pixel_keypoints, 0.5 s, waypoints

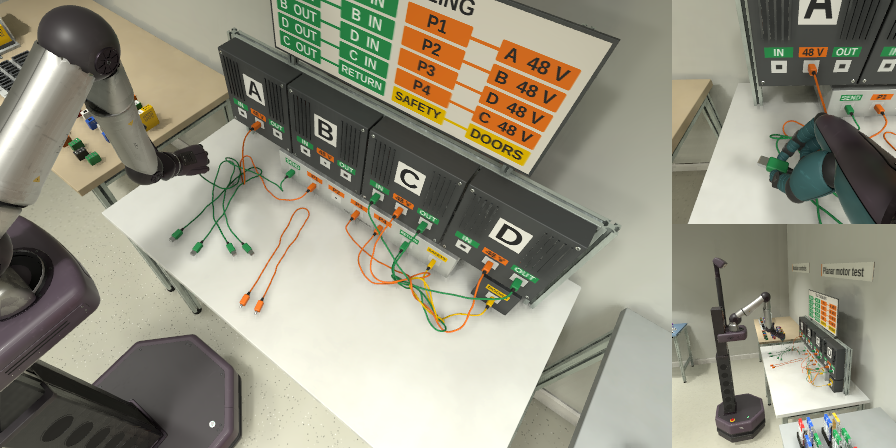R -405 -178 1113, -33 5 94, 85 -43 31, 4, tips 16 34 124, 15 60 125, 7 45 62, -10 43 56, -22 42 51. Base. Camera 1760, 3 -56 -83

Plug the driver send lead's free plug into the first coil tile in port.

R353373497362387506368386500t502519493i504480492r500500500l500500500 B500500500
